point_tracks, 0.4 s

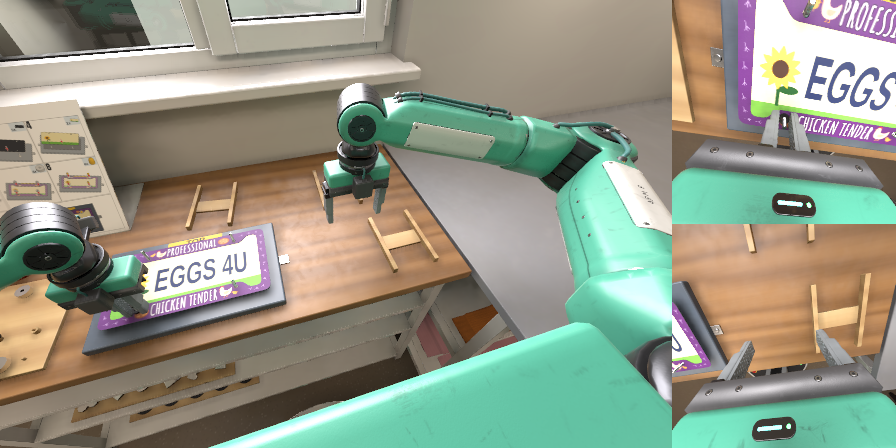R 37 -26 565, 0 66 75, 96 -21 18, 92. L -371 155 501, 0 66 75, 96 -21 18, 15. Base. Head -16 48. Camera 521, 0 -67 -75
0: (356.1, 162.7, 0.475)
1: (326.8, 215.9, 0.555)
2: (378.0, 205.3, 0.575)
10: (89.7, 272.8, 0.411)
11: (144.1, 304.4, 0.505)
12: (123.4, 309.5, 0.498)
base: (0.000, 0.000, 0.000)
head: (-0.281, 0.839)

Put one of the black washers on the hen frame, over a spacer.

0: (356.0, 162.7, 0.475)
1: (326.8, 215.9, 0.555)
2: (377.9, 205.2, 0.576)
10: (89.5, 273.3, 0.412)
11: (147.5, 303.9, 0.506)
12: (119.6, 310.7, 0.498)
head: (-0.282, 0.838)
